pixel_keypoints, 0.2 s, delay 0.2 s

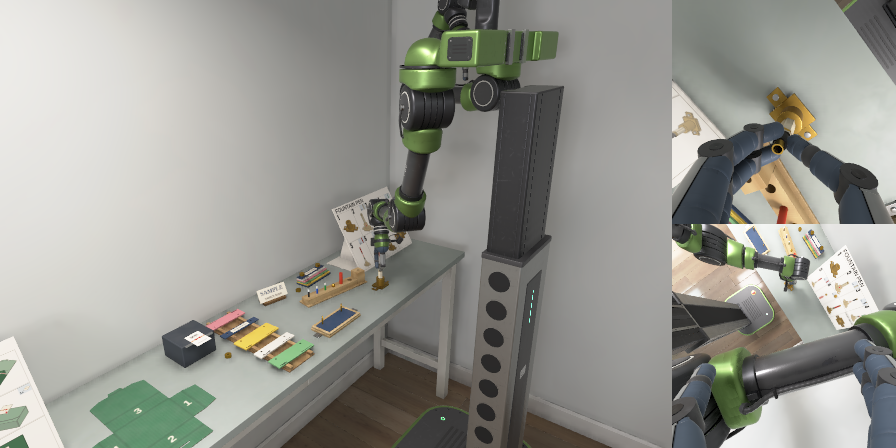R 402 -518 1638, -10 93 35, -39 -36 85, 126, tips 0 -75 146, 12 74 147, -12 74 147. L 176 167 1879, 1 86 51, 9 51 -86, 2, tips 0 10 145, 12 -9 147, -12 -9 146. Base. Camera 1723, -3 -94 -35

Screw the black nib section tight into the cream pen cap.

L538521506542562504544560497t500493497i500505498m500504498 B500500500
